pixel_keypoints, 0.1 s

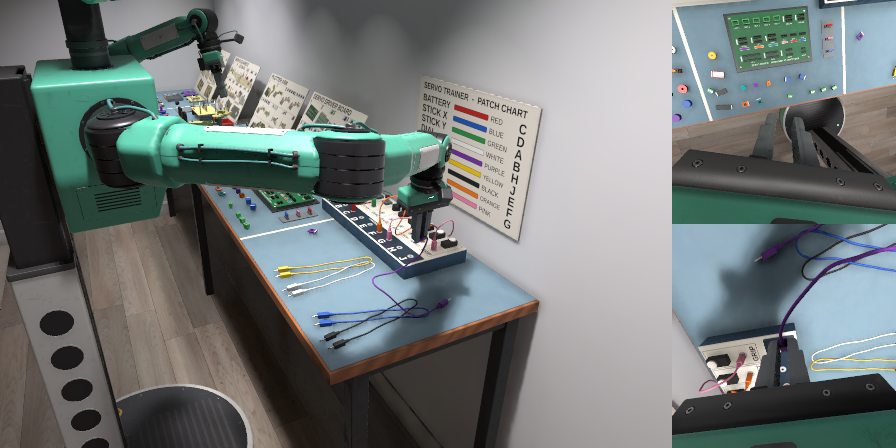R 191 24 1157, -2 87 50, -90 21 -39, 10. L -344 -397 1540, 22 92 32, 12 30 -95, 19. Base. Camera 669, 0 -90 -44

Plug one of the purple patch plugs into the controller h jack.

R578431520581502509575506508 L376244500 B500500500
